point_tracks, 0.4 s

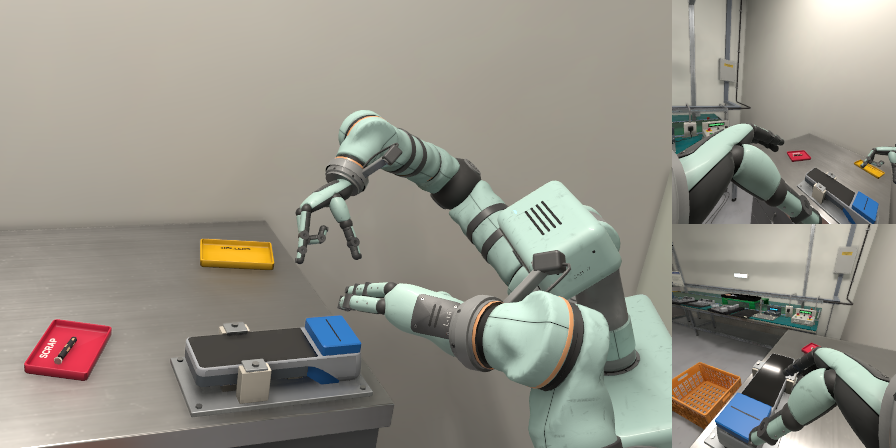R -13 42 1328, 14 96 -24, -93 5 -36, 51, tips 13 -5 105, 13 80 106, 6 36 62. L 62 85 930, -15 14 98, 95 28 10, 81, tips 13 10 103, 18 -89 104, 3 -89 105. Base. Camera 1641, 12 -91 -40
0: (314.2, 172.3, 1.357)
1: (348.7, 251.6, 1.341)
2: (301.8, 254.4, 1.315)
3: (0.013, -0.005, 0.105)
4: (0.013, 0.080, 0.106)
5: (0.006, 0.036, 0.062)
10: (427.7, 301.3, 0.812)
11: (445.8, 322.5, 0.935)
12: (349.3, 295.0, 0.924)
13: (0.013, 0.010, 0.103)
14: (0.018, -0.089, 0.104)
15: (0.003, -0.089, 0.105)
base: (0.000, 0.000, 0.000)

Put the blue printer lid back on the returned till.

done
